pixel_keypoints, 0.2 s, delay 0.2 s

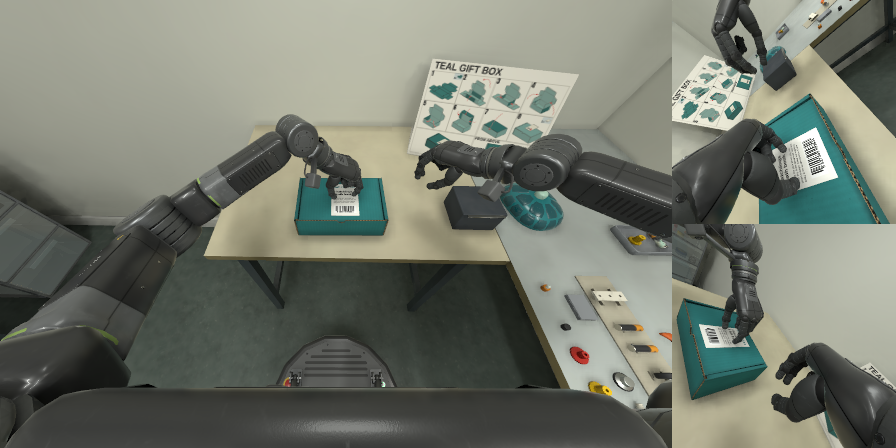R 222 -110 550, -21 32 92, -60 -79 13, 20, tips 15 29 124, 24 65 126, 7 64 125, -10 40 66, -21 40 59. L 24 -84 626, -1 50 87, -99 14 -9, 26, tips 15 -18 124, 15 -75 125, 6 -44 74, -10 -40 66, -22 -39 59. Base. Head 0 52. Camera 556, 0 -57 -82

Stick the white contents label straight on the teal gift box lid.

R624386501593439502584425500t500500500i501499500m500500500r500500500l500500500 L510409461497459466517455468t500501500i500498500m499500500r500500500l500500500 B500500500
